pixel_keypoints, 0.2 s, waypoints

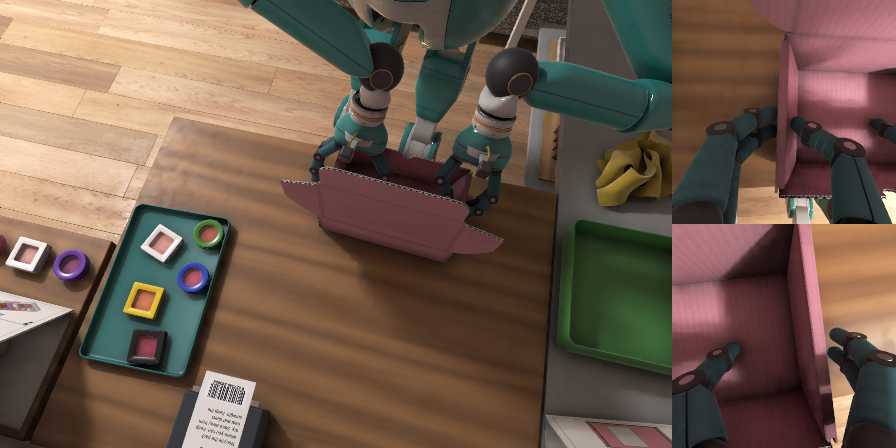R 22 -76 896, -19 67 72, -93 -37 10, 99, tips 0 -59 145, 12 58 147, -12 58 147. L 213 -34 837, -15 76 64, -95 -28 12, 12, tips 0 16 145, 12 -13 146, -12 -13 146. Base. Camera 817, -1 -39 -92

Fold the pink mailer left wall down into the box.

R528365512542459514480421509t500494499i500500500m500500500 L645383508609464509630474509t500503500i500498499m500498499 B500500500
